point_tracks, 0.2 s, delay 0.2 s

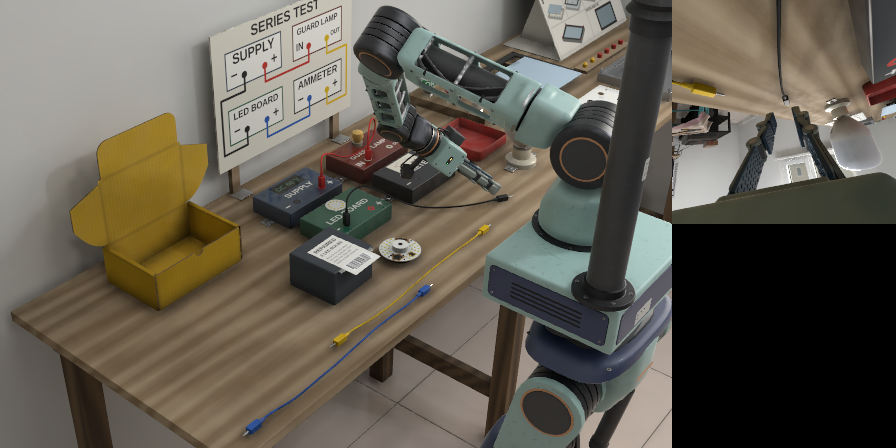R 320 -90 2041, 72 40 57, -34 -51 79, 30. Base. Camera 1090, 0 -84 -54
0: (448.7, 155.8, 1.973)
1: (491.0, 186.2, 2.021)
2: (480.1, 175.1, 2.060)
base: (0.000, 0.000, 0.000)

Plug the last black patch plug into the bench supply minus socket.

0: (456.1, 160.8, 1.995)
1: (497.7, 190.8, 2.044)
2: (486.7, 179.7, 2.083)
